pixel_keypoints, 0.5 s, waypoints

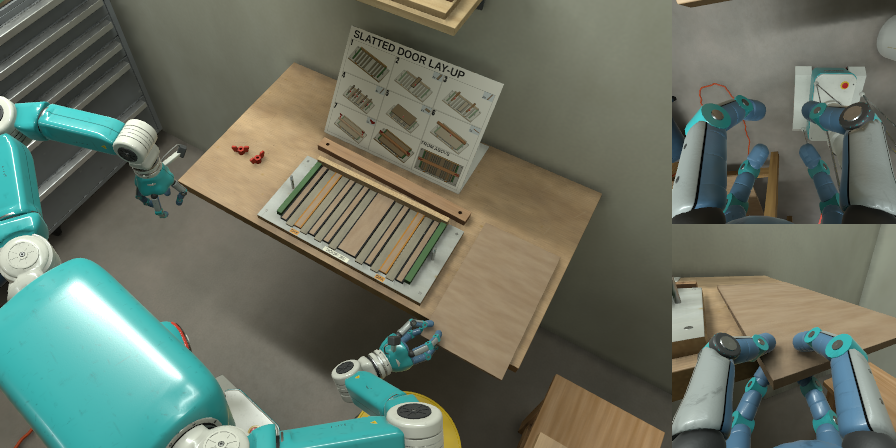R 216 243 1271, 86 -44 25, 39 89 22, 24, tips 0 -19 123, 19 0 123, 0 19 124, -19 0 123. L -399 -51 1327, 3 54 84, 100 -8 1, 44, tips 0 29 123, 29 0 123, 0 -29 123, -29 0 123. Base. Camera 2005, -3 -55 -84

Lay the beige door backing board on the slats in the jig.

R550699497593651497597664493t500502500i493500500m500492500r510500500 L314419500344465500316468500t500500500i499500500m500501500r500500500 B500500500
